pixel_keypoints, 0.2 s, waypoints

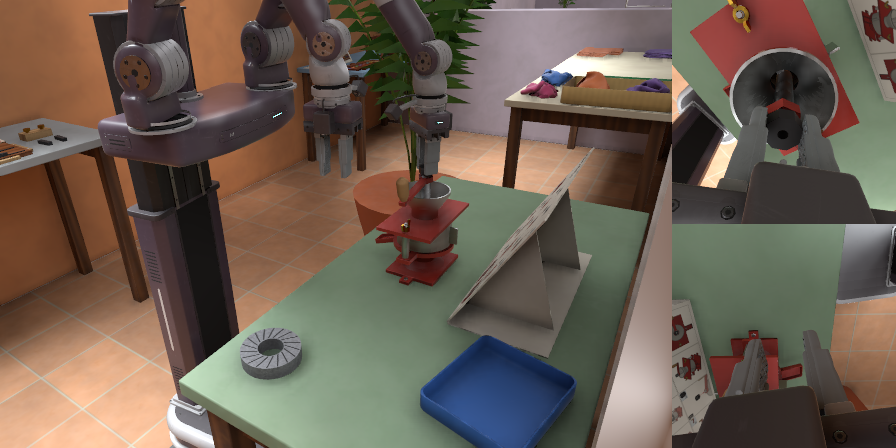R -1 -103 917, 5 89 44, -91 -15 40, 32. L 198 -126 1070, 5 89 45, 25 42 -87, 28. Base. Camera 622, -4 -89 -44

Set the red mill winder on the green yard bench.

R494320500 L591328500592411514584409484 B500499500
